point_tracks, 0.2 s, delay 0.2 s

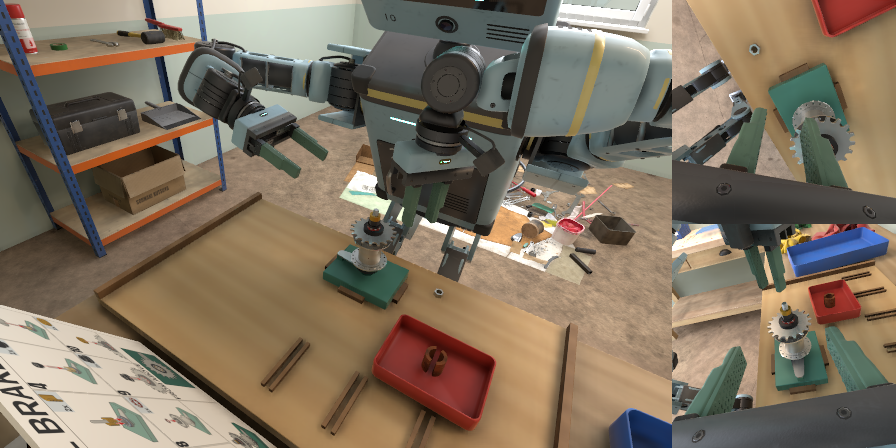R -49 -108 615, 78 60 -17, -51 47 -72, 74. L 134 -13 572, -7 81 59, -94 14 -31, 32. Base. Camera 495, 6 -81 -59
0: (254.0, 121.1, 0.635)
1: (321.2, 150.8, 0.649)
2: (290.0, 169.8, 0.582)
10: (436.7, 144.2, 0.502)
11: (404.6, 217.1, 0.564)
12: (433.2, 212.6, 0.580)
base: (0.000, 0.000, 0.000)

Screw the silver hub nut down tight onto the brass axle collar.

0: (253.9, 121.1, 0.635)
1: (321.1, 150.7, 0.649)
2: (290.0, 169.7, 0.581)
10: (461.6, 197.7, 0.536)
11: (429.5, 261.0, 0.599)
12: (455.7, 255.0, 0.615)
